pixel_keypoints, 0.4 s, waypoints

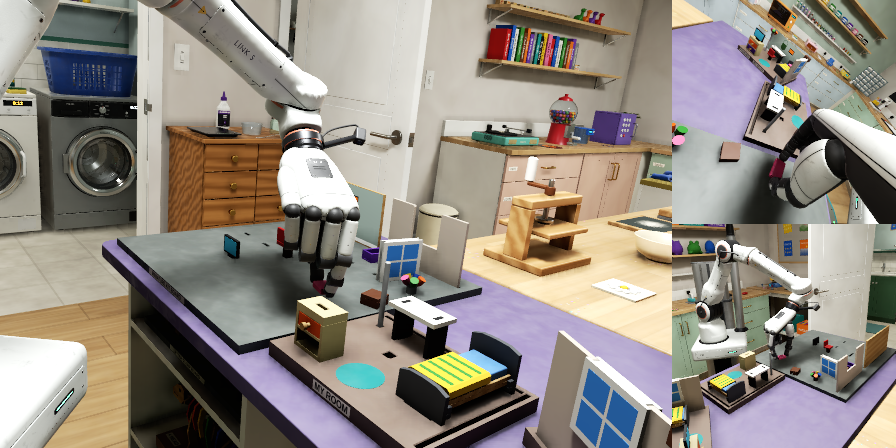R -17 81 877, -9 96 25, 38 27 -89, 19, tips 21 37 177, 21 91 178, 9 63 92, -14 60 82, -31 58 74. Base. Camera 378, 10 -96 -26

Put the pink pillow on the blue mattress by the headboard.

R509398463498516457504522472t501507498i501493498m500500500r500500500l501500501 B500500500
